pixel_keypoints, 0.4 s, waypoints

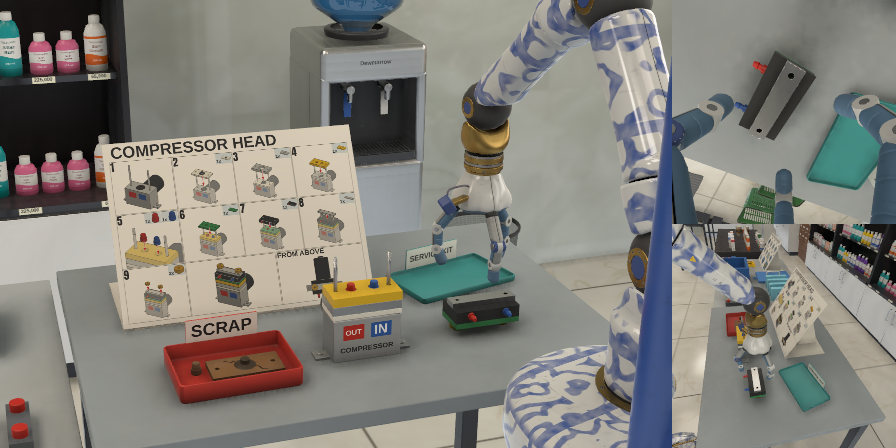R 224 56 1768, -1 93 36, -30 -35 89, 97, tips 0 -57 147, 49 28 147, -49 28 147. Base. Camera 797, 1 -93 -36

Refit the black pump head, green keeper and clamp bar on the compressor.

R643520518656647518624601519t500500500i500500500m500500500 B500500500
